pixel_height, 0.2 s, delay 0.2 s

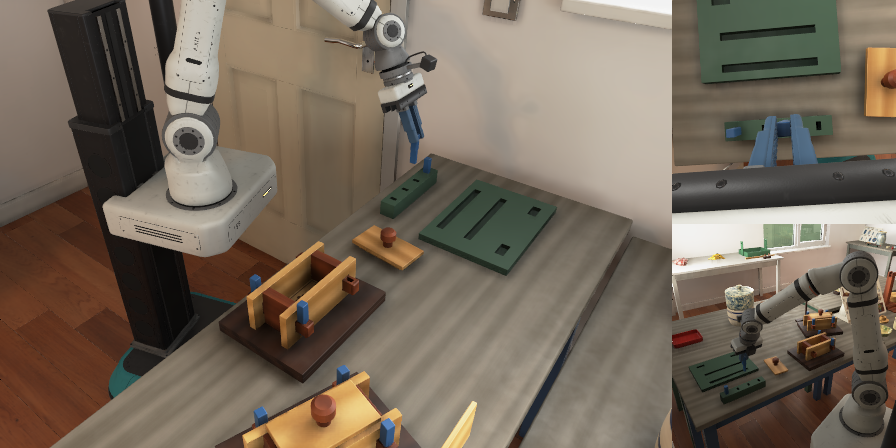R 175 548 1097, 34 91 -25, -59 0 -80, 13. Base. Camera 723, 0 58 81, 100 0 0

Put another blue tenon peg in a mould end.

R401143201500500500487 B500500500
